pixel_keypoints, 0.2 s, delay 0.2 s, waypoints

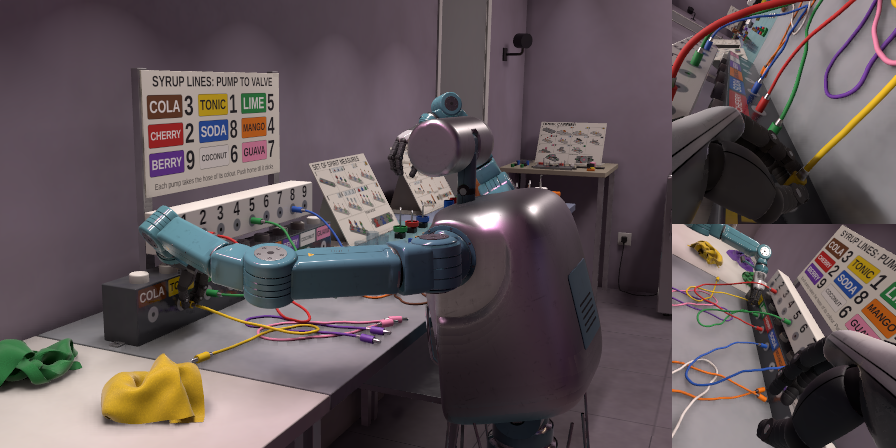R 187 -141 2071, -16 99 6, -87 -11 -47, 25, tips 15 27 125, 24 66 125, 6 67 126. L -314 164 1650, -20 91 37, -46 25 -85, 9, tips 18 -35 124, 24 -60 126, 8 -60 125. Base. Camera 520, 0 -98 -18

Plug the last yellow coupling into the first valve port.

R575354500573422499563419501t500500500i500500500m500499500 L362535498349615496359606500t500501500i500498500m500499500 B500500500
